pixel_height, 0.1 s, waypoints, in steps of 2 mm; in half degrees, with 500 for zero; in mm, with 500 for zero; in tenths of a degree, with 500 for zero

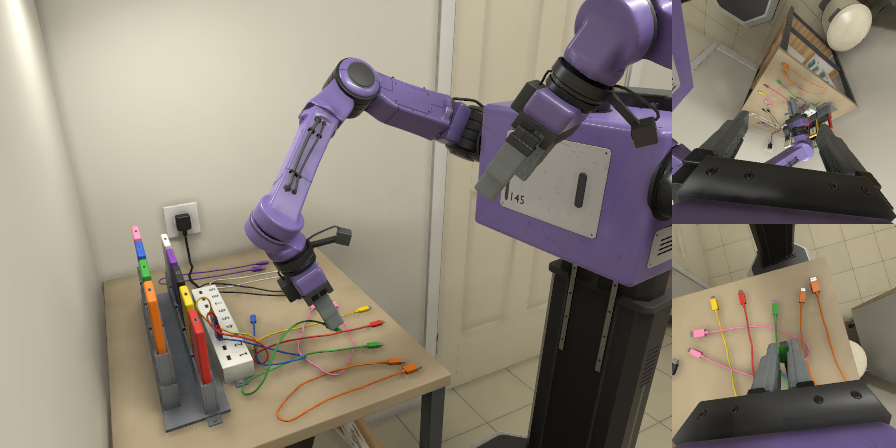R -21 474 738, 40 91 10, 34 -5 -94, 15. L 214 185 607, -39 86 33, -65 0 -76, 94. Base. Camera 1343, -1 37 93, 100 3 0

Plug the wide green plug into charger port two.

R295310441487498532485 L505176579500500500500 B500500500
